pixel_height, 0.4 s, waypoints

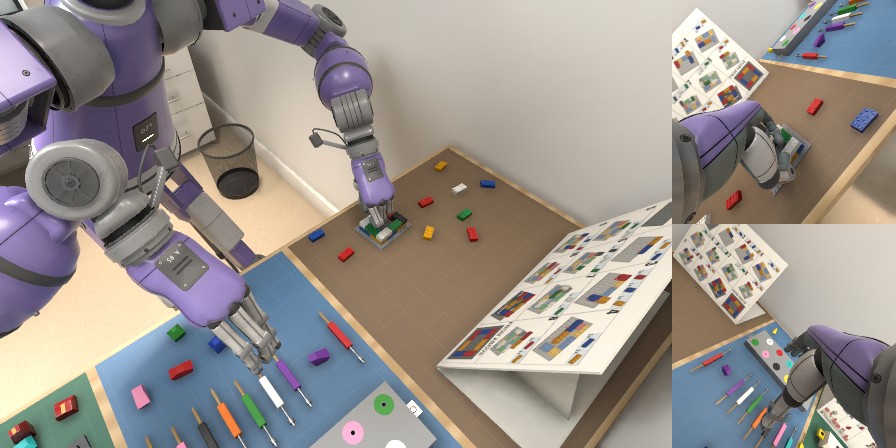R -140 430 231, 0 100 0, 85 0 -52, 96, tips 15 -12 123, 21 106 124, 4 106 125, -13 107 122. L 51 629 577, 6 100 5, -37 -2 93, 6, tips 18 -32 105, 18 -62 107, 6 -43 73, -10 -40 65. Base. Camera 655, -3 75 67, 100 4 0

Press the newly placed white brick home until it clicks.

R230321225 L368218027500588506498t500498501i500501500m500500500r500500501 B500500500
